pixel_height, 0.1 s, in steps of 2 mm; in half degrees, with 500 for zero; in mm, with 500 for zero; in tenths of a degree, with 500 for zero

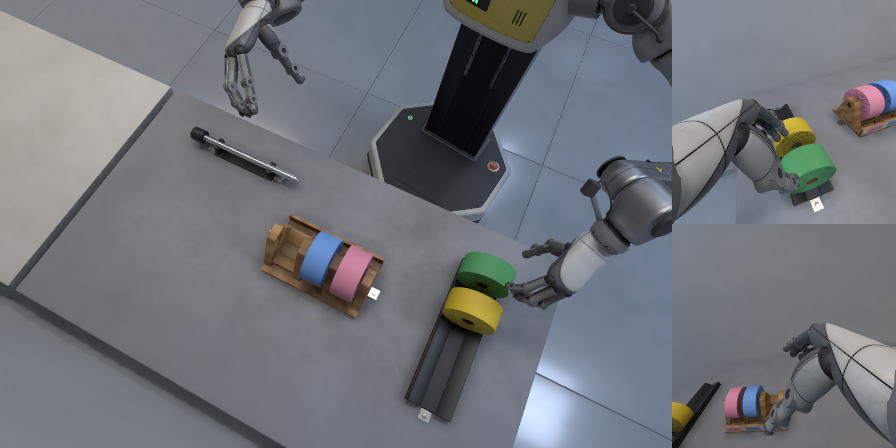R -99 610 502, 44 67 -59, -67 -19 -72, 104, tips 9 -10 133, 25 112 135, 7 113 135, -11 113 131. L 364 792 231, -40 90 20, 45 0 89, 61, tips 12 -12 134, 25 -90 135, 7 -90 136, -12 -90 131. Base. Camera 1734, 1 92 38, 100 -1 0

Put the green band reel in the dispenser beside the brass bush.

R275091562 L510270459t500500500i500500500m500500500r500500500 B500500500
